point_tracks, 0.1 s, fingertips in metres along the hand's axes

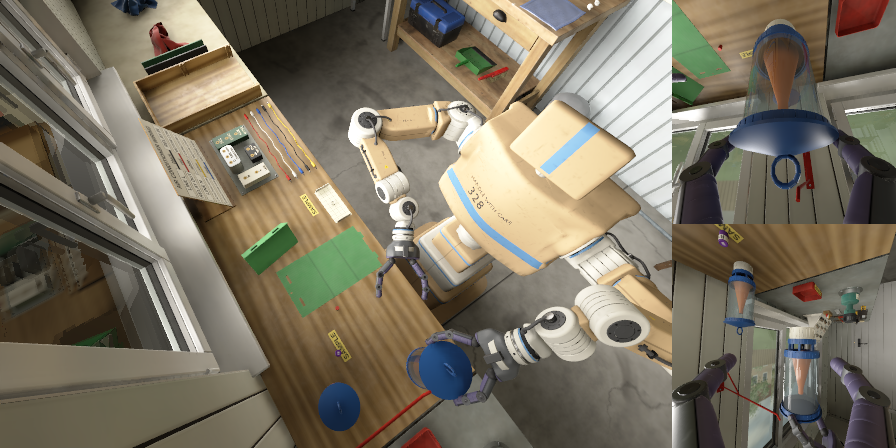R 183 193 864, -4 100 -8, 100 4 0, 110, tips 0 -63 146, 0 63 147. L 230 305 653, -66 51 55, 36 86 -37, 103, tips 0 61 146, 0 -59 147. Base. Camera 1168, 1 -40 -92
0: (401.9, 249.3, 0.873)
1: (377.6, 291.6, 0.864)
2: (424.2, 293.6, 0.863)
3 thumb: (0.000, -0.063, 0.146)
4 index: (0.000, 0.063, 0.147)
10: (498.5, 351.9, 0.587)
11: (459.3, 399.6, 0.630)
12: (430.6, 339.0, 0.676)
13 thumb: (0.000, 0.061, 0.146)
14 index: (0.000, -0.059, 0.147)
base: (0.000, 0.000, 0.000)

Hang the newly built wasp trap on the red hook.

0: (402.0, 249.2, 0.873)
1: (377.7, 291.5, 0.864)
2: (424.3, 293.5, 0.863)
10: (495.9, 358.3, 0.562)
11: (453.4, 403.6, 0.607)
12: (427.3, 347.8, 0.648)
13 thumb: (0.000, 0.035, 0.147)
14 index: (0.000, -0.023, 0.145)
